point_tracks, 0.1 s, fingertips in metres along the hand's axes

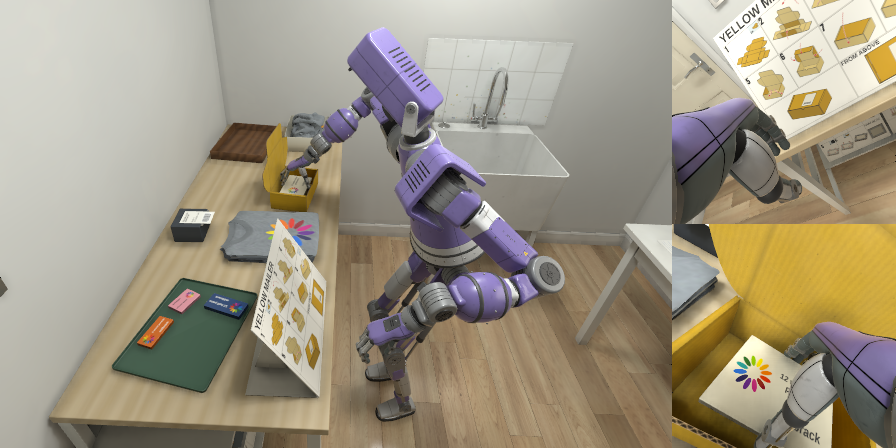R -177 -173 1785, -5 83 55, -98 -14 11, 96, tips 15 -12 123, 21 104 125, 4 104 125, -13 103 122. L 104 321 1033, -11 80 59, 99 3 14, 41, tips 15 -19 124, 21 -75 125, 4 -75 125, -12 -75 122. Base. Camera 1796, 3 -80 -60
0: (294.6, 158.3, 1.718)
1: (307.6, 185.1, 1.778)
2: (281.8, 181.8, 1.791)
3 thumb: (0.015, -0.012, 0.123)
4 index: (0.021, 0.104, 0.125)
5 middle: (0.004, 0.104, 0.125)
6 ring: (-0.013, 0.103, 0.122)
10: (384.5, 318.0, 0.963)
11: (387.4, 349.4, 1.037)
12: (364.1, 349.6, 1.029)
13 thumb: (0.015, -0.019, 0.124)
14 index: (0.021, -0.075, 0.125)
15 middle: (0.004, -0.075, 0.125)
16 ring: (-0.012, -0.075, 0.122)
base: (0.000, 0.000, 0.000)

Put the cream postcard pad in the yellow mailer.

0: (294.8, 165.8, 1.738)
1: (306.4, 191.9, 1.799)
2: (283.3, 188.8, 1.811)
3 thumb: (0.014, 0.011, 0.127)
4 index: (0.021, 0.094, 0.128)
5 middle: (0.005, 0.099, 0.125)
6 ring: (-0.013, 0.097, 0.123)
10: (384.3, 318.0, 0.963)
11: (387.3, 349.4, 1.037)
12: (364.0, 349.7, 1.029)
15 middle: (0.004, -0.074, 0.125)
16 ring: (-0.013, -0.076, 0.122)
